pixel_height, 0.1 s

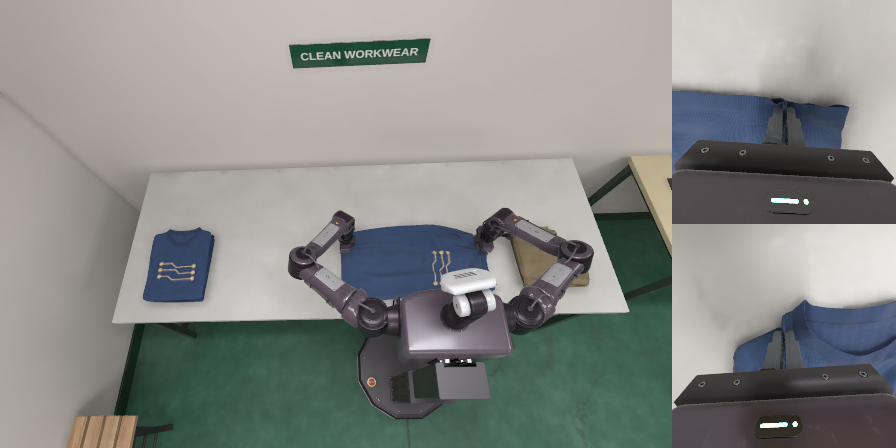R 592 1539 616, -1 100 0, -1 0 -100, 3. L -20 1539 620, 0 100 1, 1 -1 100, 3. Base. Camera 1554, -4 90 44, 100 4 0

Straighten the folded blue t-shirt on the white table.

R478246024500500501500 L345247024499500499497 B500500500
